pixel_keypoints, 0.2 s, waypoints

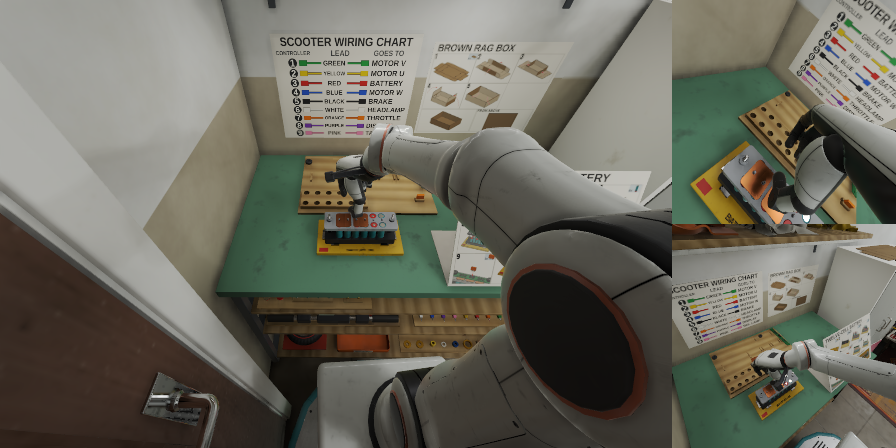R 34 -59 761, -4 67 74, -28 -72 63, 31, tips 22 30 158, 23 102 159, 9 62 105, -14 57 94, -30 55 85. Base. Camera 635, 0 -66 -75

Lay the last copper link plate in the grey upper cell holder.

R516412530516468533509455522t500500500i500500500m500500500r500500500l500500500 B500500500
